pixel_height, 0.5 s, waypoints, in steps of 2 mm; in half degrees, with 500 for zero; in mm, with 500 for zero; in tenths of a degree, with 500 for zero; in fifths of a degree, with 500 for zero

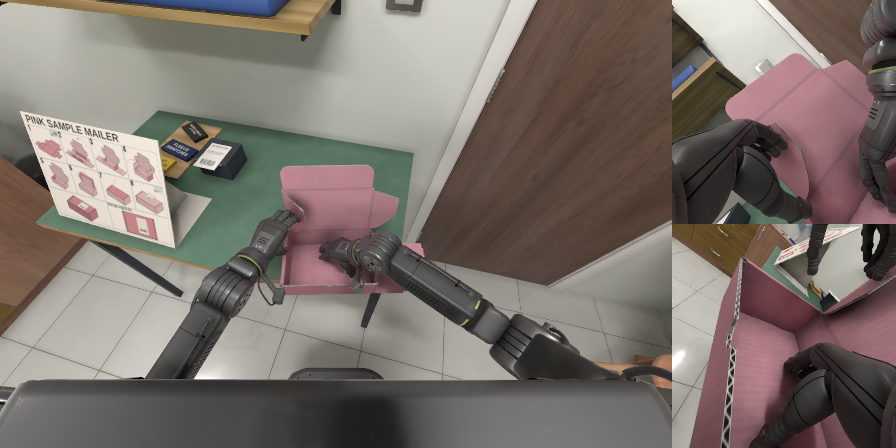R 0 645 300, -3 100 3, -82 -4 56, 81, tips 13 -10 104, 18 88 105, 4 91 106, -10 90 102, -23 88 86. L -107 517 318, 23 79 56, -31 61 -73, 61, tips 13 -2 105, 19 -77 105, 3 -76 105, -11 -76 102, -23 -75 92. Base. Head 0 56. Camera 1438, 0 83 56, 100 0 0

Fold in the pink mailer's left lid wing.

R336266391497500497500t500501500i500502499m501501500r500500500l500500500 L253251453515517492501t500500500i499500500m500500500r500500500l499497499 B500500500
